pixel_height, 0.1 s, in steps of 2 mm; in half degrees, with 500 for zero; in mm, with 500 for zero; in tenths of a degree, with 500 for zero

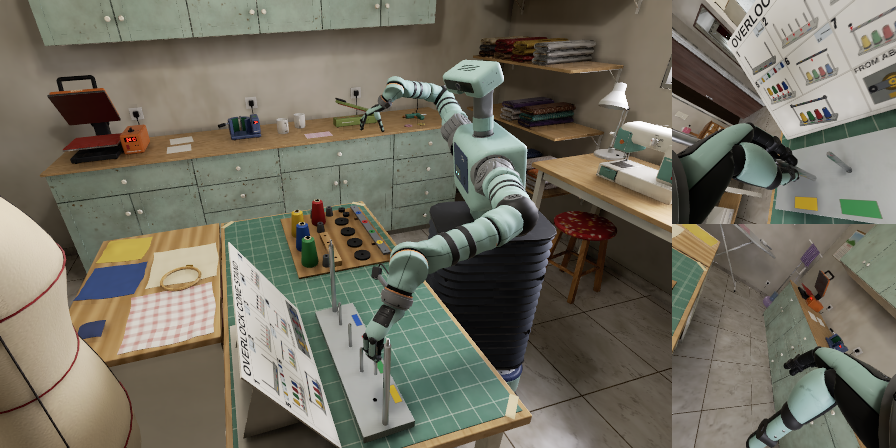R 141 466 1710, 0 100 0, -89 0 45, 81, tips 13 -10 103, 18 89 104, 3 90 105. L 58 632 581, 0 100 1, 62 -1 79, 0, tips 12 -34 105, 20 -47 105, 5 -43 105. Base. Camera 1607, -2 48 88, 100 4 0

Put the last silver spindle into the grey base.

R371128571500500500500 L374370481499496500501t501494498i499504499m500501499 B500500500
